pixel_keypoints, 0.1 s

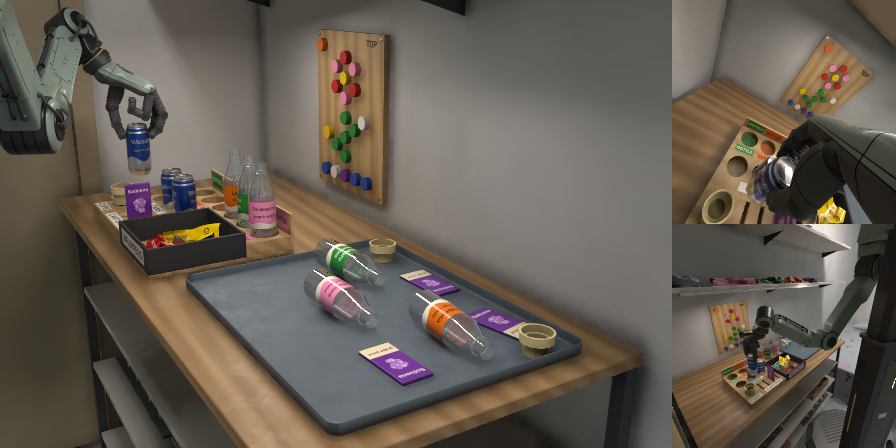R -452 -211 1652, 1 94 33, 95 -11 29, 45, tips 20 23 148, 31 87 150, 8 87 150, -14 51 67. Base. Camera 523, 0 -95 -31

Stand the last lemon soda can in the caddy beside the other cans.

R307295528299373528321371525t501510498i500495499m500495499r500499500 B500500500
